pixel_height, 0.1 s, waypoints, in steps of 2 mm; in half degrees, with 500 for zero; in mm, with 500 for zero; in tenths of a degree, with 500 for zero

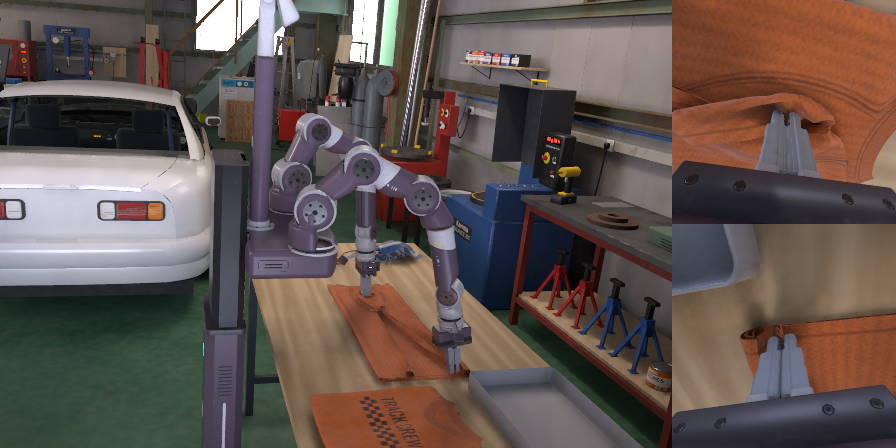R 378 809 1534, 17 99 4, -96 17 -23, 5. L 159 798 2013, 8 100 2, -24 0 97, 4. Base. Camera 1654, 2 27 96, 100 -7 0

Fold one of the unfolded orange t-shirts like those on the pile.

R455363426500500500495 L377279449500500499497 B499500500
